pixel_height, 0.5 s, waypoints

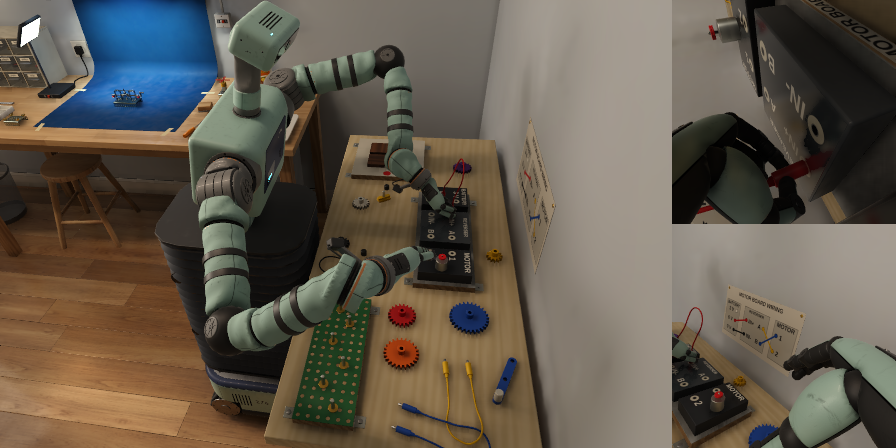R 90 651 650, 8 78 62, 93 -28 23, 81, tips 13 -10 103, 18 89 104, 3 90 105. L 279 844 1041, 78 61 15, -15 -4 99, 0, tips 14 -31 89, 15 -49 93, 5 -38 53. Base. Camera 907, -4 64 77, 100 6 0

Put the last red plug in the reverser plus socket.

R401262256499500500500 L454210064500500500501t503484491i505520485m500500500
